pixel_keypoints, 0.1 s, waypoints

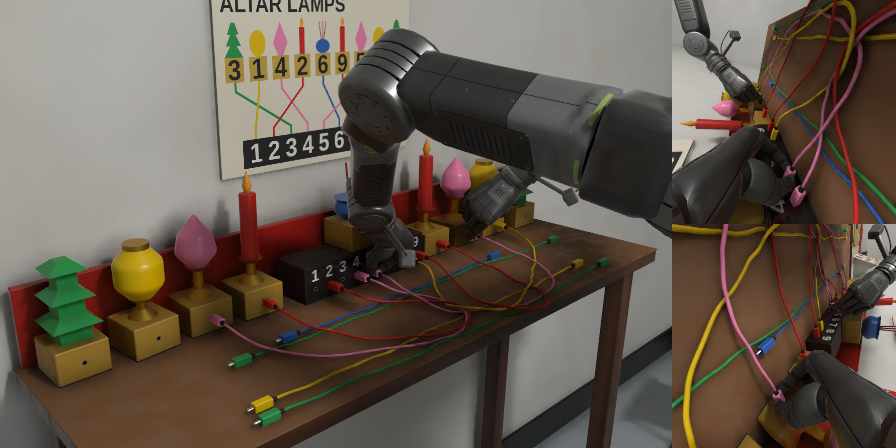R 291 18 1405, -25 54 80, -72 45 -53, 0, tips 15 36 124, 16 58 126, 7 45 63, -11 43 56, -22 42 51. L 73 80 1205, -35 64 69, -79 19 -58, 0, tips 15 -36 124, 16 -57 125, 6 -45 63, -10 -43 56, -22 -42 51. Base. Camera 469, -1 -95 -30

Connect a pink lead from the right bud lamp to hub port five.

R663461498641506499633514497t500498500i500502500m500500500r500500500l500500500 L567499499534564498545559500t500502500i500498500m500500501r500499500l500500500 B500500500
